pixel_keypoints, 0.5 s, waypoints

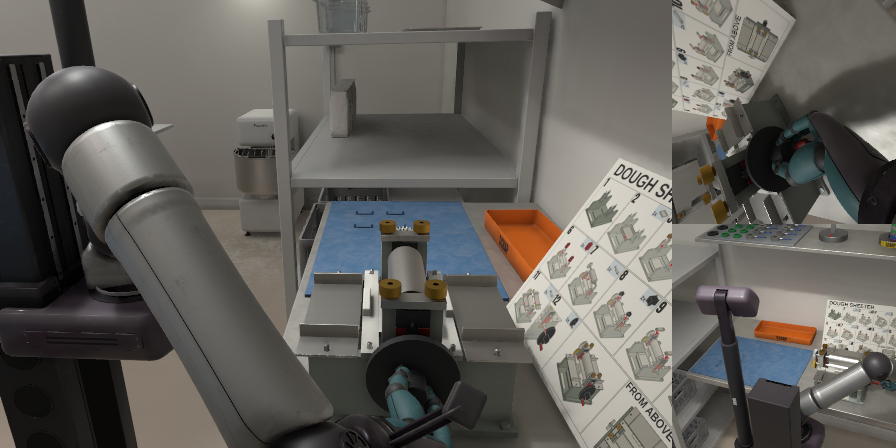R 83 178 541, 8 -34 94, 60 77 23, 19, tips 15 28 124, 22 63 126, 6 62 125, -10 43 56, -22 42 51. Base. Camera 439, -2 -94 -34

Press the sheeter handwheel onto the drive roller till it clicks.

R586873490570735495583759489t501521493i498487495m500490496r500500500l500500500 B500500500
